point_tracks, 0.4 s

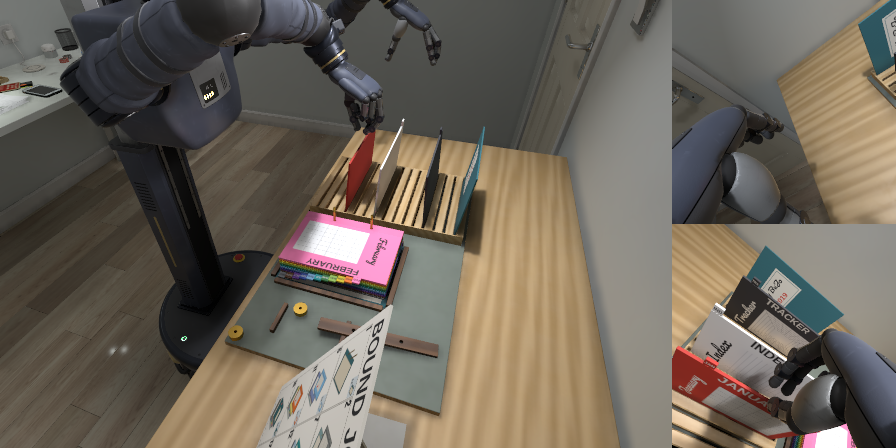R 57 -212 825, 1 76 65, 94 22 -27, 7, tips 15 36 124, 24 58 126, 6 58 125, -10 40 66, -21 39 60. L 196 -433 998, 2 76 65, -96 -18 23, 96, tips 15 12 123, 21 -106 124, 4 -106 125, -12 -107 122, -28 -104 102. Base. Camera 578, -2 -76 -65
0: (363.5, 68.1, 0.746)
1: (355.5, 123.9, 0.828)
2: (367.6, 125.8, 0.821)
3: (0.015, 0.036, 0.124)
4: (0.024, 0.058, 0.126)
5: (0.006, 0.058, 0.125)
6: (-0.010, 0.040, 0.066)
7: (-0.021, 0.039, 0.060)
10: (415.4, 5.8, 0.919)
11: (388.0, 55.8, 1.011)
12: (432.4, 59.2, 0.985)
13: (0.015, 0.012, 0.123)
14: (0.021, -0.106, 0.124)
15: (0.004, -0.106, 0.125)
16: (-0.012, -0.107, 0.122)
17: (-0.028, -0.104, 0.102)
base: (0.000, 0.000, 0.000)

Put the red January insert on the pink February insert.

0: (363.8, 70.8, 0.759)
1: (356.4, 125.5, 0.841)
2: (368.3, 127.2, 0.833)
3: (0.016, 0.036, 0.124)
4: (0.025, 0.058, 0.126)
10: (415.4, 5.8, 0.919)
11: (388.0, 55.9, 1.011)
12: (432.4, 59.3, 0.984)
